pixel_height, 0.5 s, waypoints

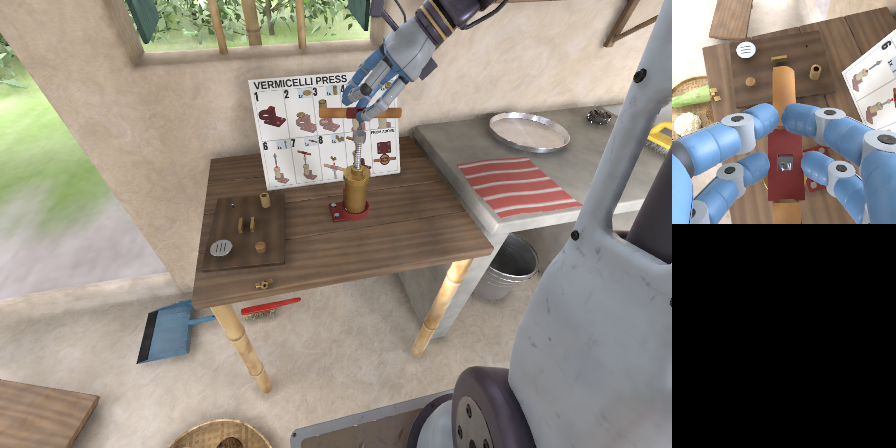R 35 229 522, -66 75 4, 4 -2 100, 1, tips 19 -10 143, 18 7 143, -18 18 146, -18 -17 147. Camera 568, 0 72 70, 100 0 0

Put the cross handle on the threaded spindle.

R355104334500501505500t500500500i500500500m500489497r500512496
